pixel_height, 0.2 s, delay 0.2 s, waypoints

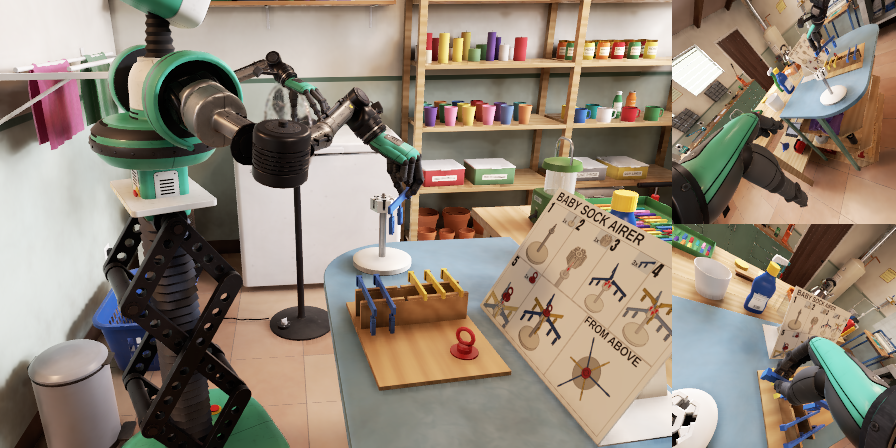R 152 349 1140, 11 99 1, 90 -9 -43, 1, tips 15 38 124, 24 53 125, 7 54 125, -10 42 56, -22 42 51. L -94 280 1710, 19 97 -17, -75 26 61, 96, tips 15 12 123, 21 -106 124, 4 -106 125, -13 -107 122, -28 -104 102. Base. Camera 585, 0 35 94, 100 1 0

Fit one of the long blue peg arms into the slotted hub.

R400185239499509500499t501510497i499493498m499495498r499501500l500500500 L306117306500500500500 B500500500
